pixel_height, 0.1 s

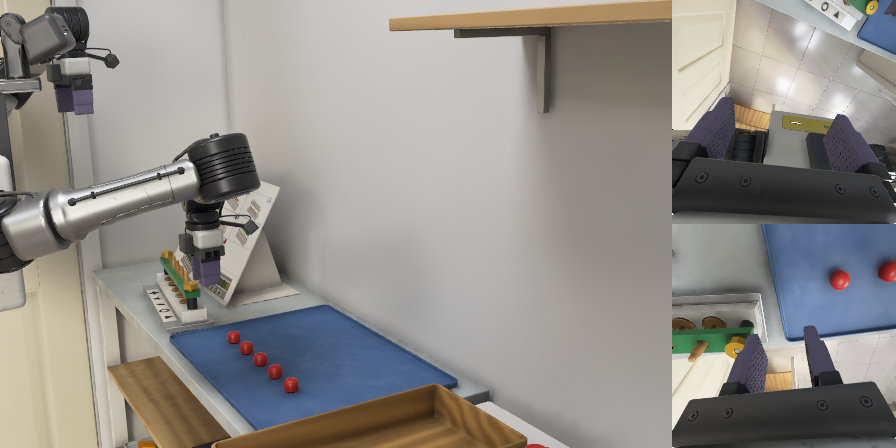R -282 469 1605, 0 100 0, 49 0 -87, 41. L -562 128 1746, 0 100 0, 60 0 -80, 94. Base. Camera 596, -1 22 97, 100 3 0

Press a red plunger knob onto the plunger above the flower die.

R215284114500483500500 L074107468
